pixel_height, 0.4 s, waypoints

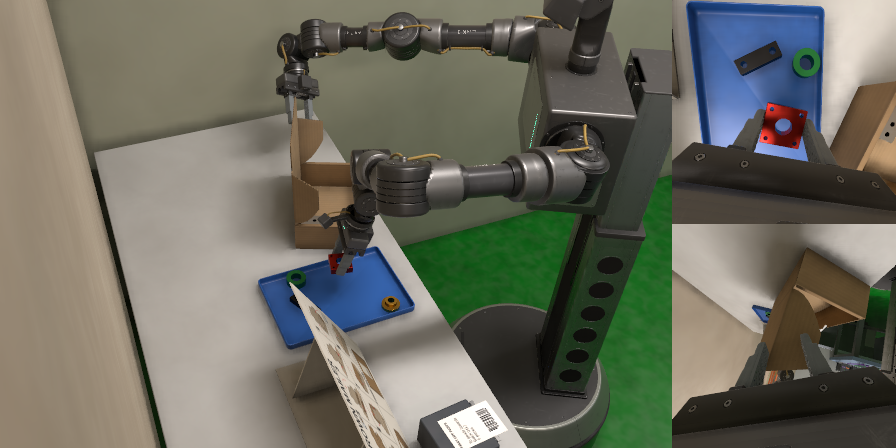R -82 1176 1691, 9 56 -82, 80 45 40, 46. L 22 1286 1275, -30 95 -5, -16 0 99, 52. Base. Camera 1370, 1 68 74, 100 -1 0

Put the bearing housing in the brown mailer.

R299120194500500500500 L348205129499519500490 B500500500
